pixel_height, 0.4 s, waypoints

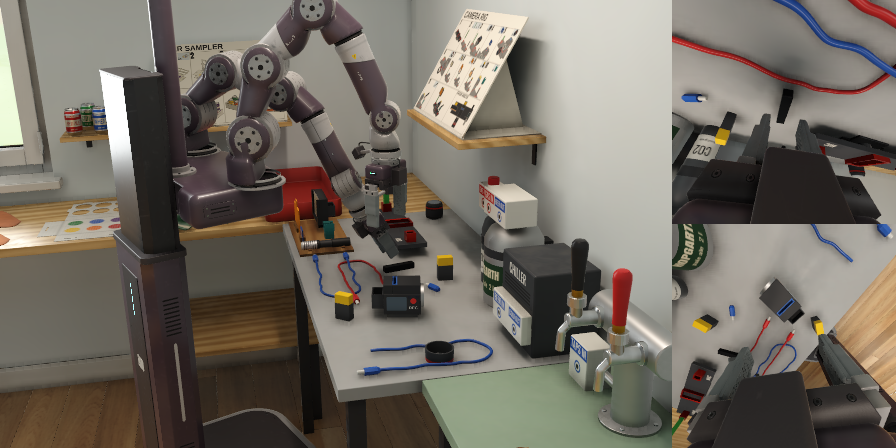R 92 534 1669, -1 100 0, -62 0 -78, 94. L 109 704 1910, 46 87 17, -36 1 93, 38. Base. Camera 766, -1 31 95, 100 4 0

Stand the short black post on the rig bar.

R386214232 L391259031499502500500 B500500500
